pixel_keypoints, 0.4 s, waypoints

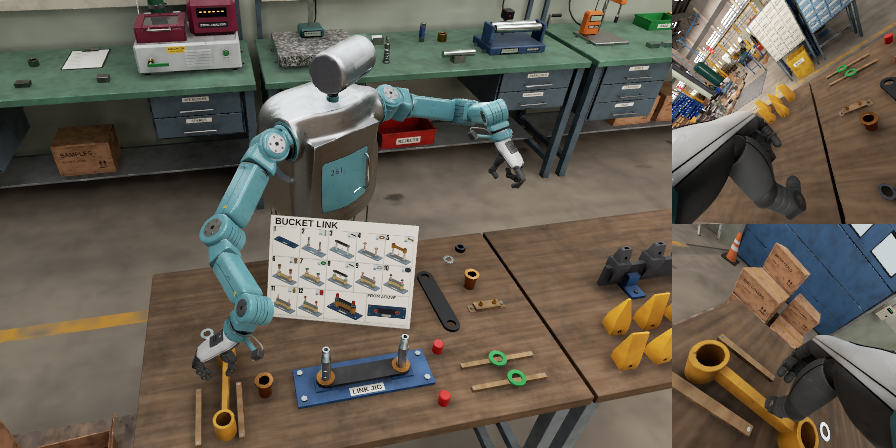R -286 362 1191, -1 78 62, -99 8 -13, 33, tips 15 23 124, 21 71 125, 4 71 125. L 527 -127 1540, -2 79 62, -61 -50 62, 33, tips 15 -14 109, 15 -80 110, 7 -44 74. Base. Camera 1118, 2 -79 -62

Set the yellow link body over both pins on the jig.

R381684515398727514376731513t500500500i500500500m500499500 L675388500t500500500i500500500m500500500 B500500500
